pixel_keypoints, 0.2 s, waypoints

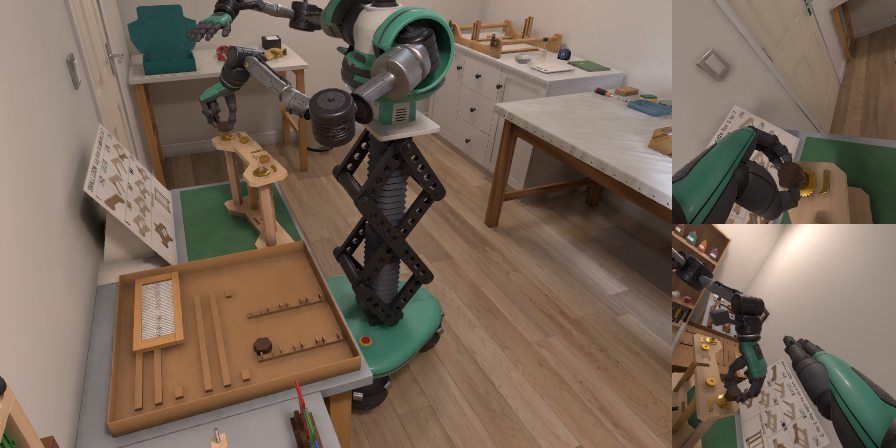R -334 -479 1339, -6 99 11, -19 10 -98, 30, tips 55 104 74, 27 144 97, 4 154 102, -17 145 97, -40 123 85. L -315 -280 1310, -1 83 56, 90 25 -36, 30, tips 16 -23 124, 24 -69 125, 6 -67 125, -10 -43 56, -22 -42 51. Base. Camera 750, 0 -84 -54

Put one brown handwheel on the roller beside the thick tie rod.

R384184500386251497380246503t500500500i500500500m500500500r500499500l500501499 L382284500393350502383347498t502485497i499508498m500504498r500500500l501501501 B500500500
